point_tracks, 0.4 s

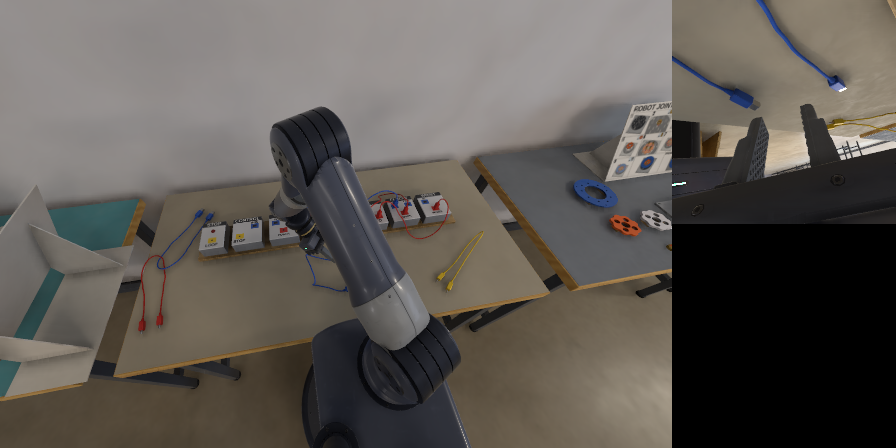R 4 94 775, 63 64 44, 38 -75 55, 32. Base. Head -10 54. Camera 770, 0 -59 -81
0: (310.1, 229.0, 0.722)
1: (333.0, 260.0, 0.761)
2: (339.3, 246.4, 0.789)
base: (0.000, 0.000, 0.000)
head: (-0.176, 0.943)

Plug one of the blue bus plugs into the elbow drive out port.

0: (309.3, 234.1, 0.739)
1: (340.1, 257.1, 0.773)
2: (342.1, 242.9, 0.803)
head: (-0.174, 0.943)
